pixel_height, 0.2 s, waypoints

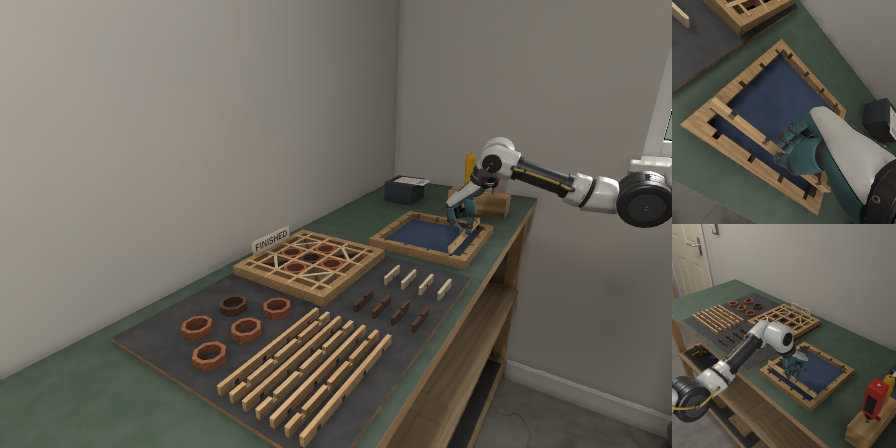R 342 418 1003, 21 98 -7, -84 21 49, 4, tips 14 38 125, 21 57 126, 3 56 126, -10 40 66, -21 39 60. Base. Camera 469, -1 36 93, 100 2 0

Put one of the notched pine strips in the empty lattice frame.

R463229052500500500496t500511497i500495499m501494497r500499500l499500500 B500500500
